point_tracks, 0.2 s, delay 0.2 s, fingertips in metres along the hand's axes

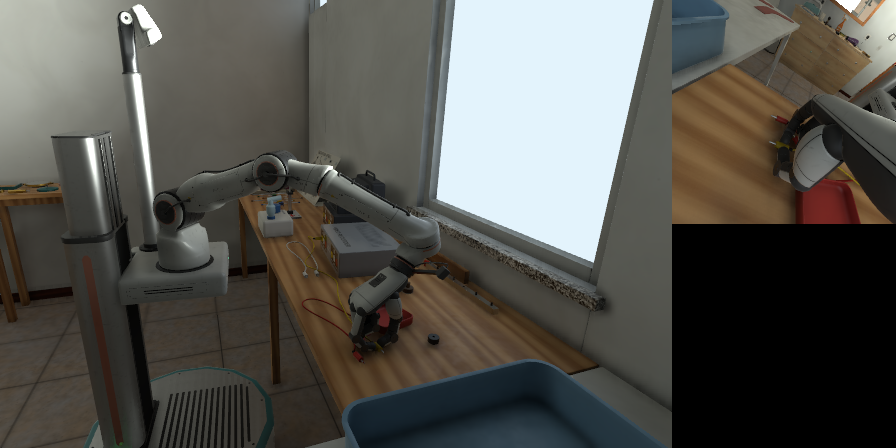R 94 299 938, 2 98 19, -94 8 -33, 0, tips 24 53 153, 28 79 156, 9 61 93, -14 58 83, -30 58 75. Base. Camera 1358, 2 -96 -30
0: (374.4, 300.8, 0.915)
1: (378.0, 347.4, 0.941)
2: (370.5, 349.0, 0.935)
3 thumb: (0.024, 0.053, 0.153)
4 index: (0.028, 0.079, 0.156)
5 middle: (0.009, 0.061, 0.093)
6 ring: (-0.014, 0.058, 0.083)
7 little: (-0.030, 0.058, 0.075)
base: (0.000, 0.000, 0.000)

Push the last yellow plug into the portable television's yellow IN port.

0: (372.3, 288.1, 0.916)
1: (376.8, 335.1, 0.941)
2: (369.1, 336.8, 0.934)
3 thumb: (0.026, 0.060, 0.150)
4 index: (0.028, 0.071, 0.152)
5 middle: (0.009, 0.064, 0.088)
6 ring: (-0.015, 0.060, 0.080)
7 little: (-0.030, 0.059, 0.072)
